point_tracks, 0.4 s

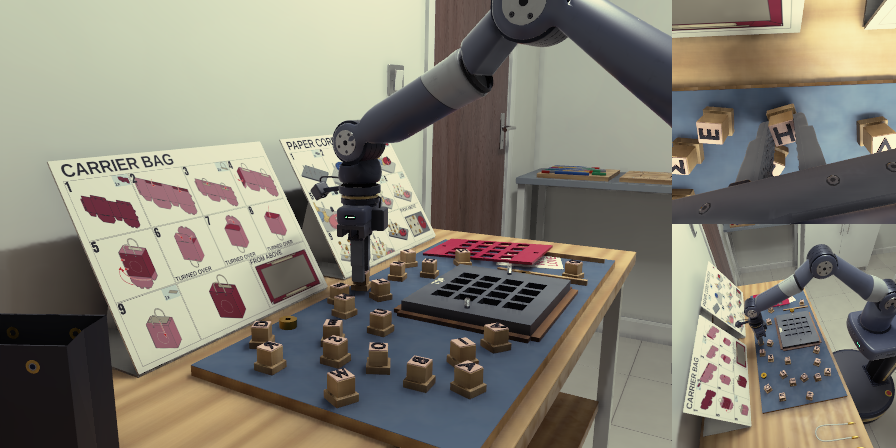R 43 83 1010, 2 98 20, 32 -20 93, 22. Base. Camera 337, -1 -98 -20
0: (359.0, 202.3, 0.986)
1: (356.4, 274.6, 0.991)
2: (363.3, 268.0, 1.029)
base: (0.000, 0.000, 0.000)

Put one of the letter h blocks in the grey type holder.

0: (412.6, 171.9, 0.983)
1: (409.9, 243.0, 0.998)
2: (413.6, 240.5, 1.016)
